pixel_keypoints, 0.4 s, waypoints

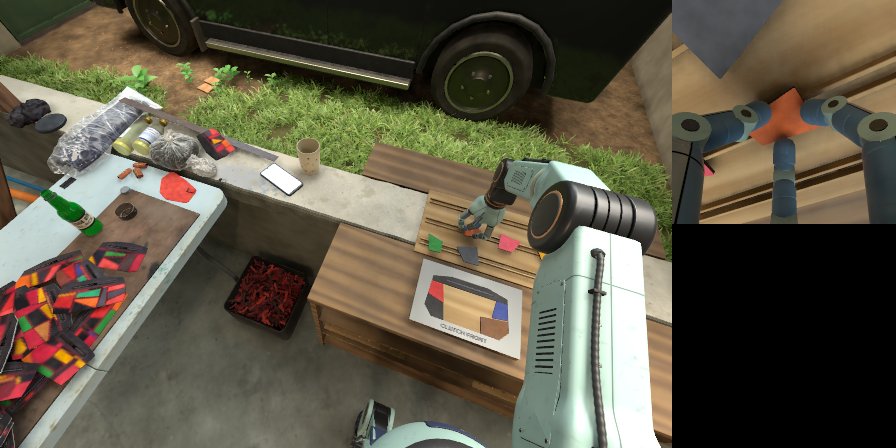R 432 18 908, 1 53 85, -21 -83 52, 27, tips 0 -19 146, 19 11 146, -19 12 147. Base. Camera 808, 0 -54 -84

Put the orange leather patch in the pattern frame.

R655473482639513488634500480t500504499i495497499m505496498 B500500500
